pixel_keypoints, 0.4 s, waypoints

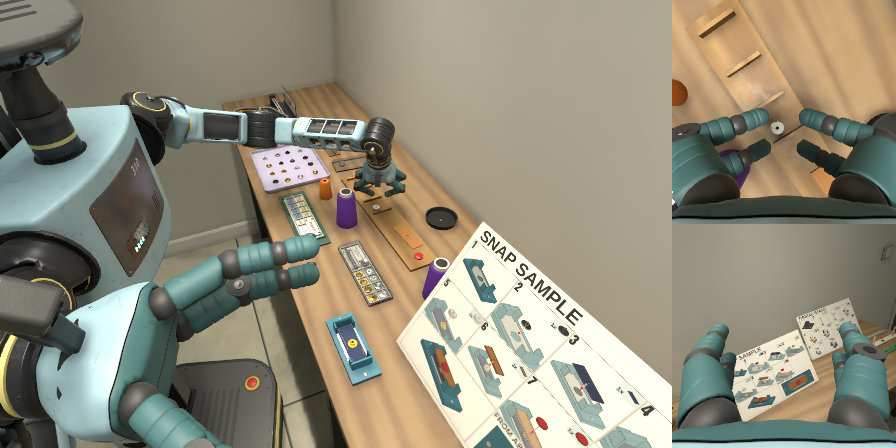R -23 80 232, 100 0 4, 3 81 -58, 112, tips 19 -66 131, 19 66 131, -19 66 131, -19 -66 131. L 122 -90 1071, 12 48 87, 98 7 -18, 25, tips 19 21 109, 19 -21 109, -19 -21 110, -19 21 109. Base. Camera 703, -4 -75 -66

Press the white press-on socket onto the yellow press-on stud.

R255702500 L540419518549457519530456517t500500500i500500500m500500500r500500500 B500500500
